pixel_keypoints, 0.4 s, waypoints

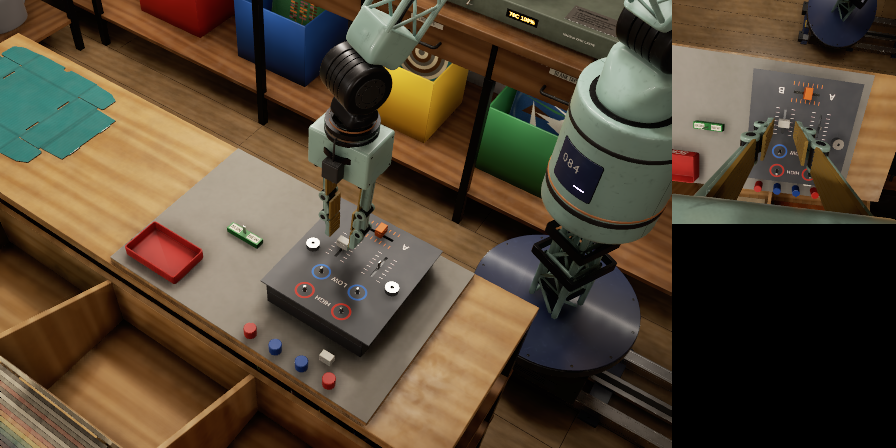R 16 8 1363, -4 67 74, 82 44 -36, 40. Base. Camera 1154, 4 -66 -75

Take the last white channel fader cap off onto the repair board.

R511451514494506514521528514 B500500500
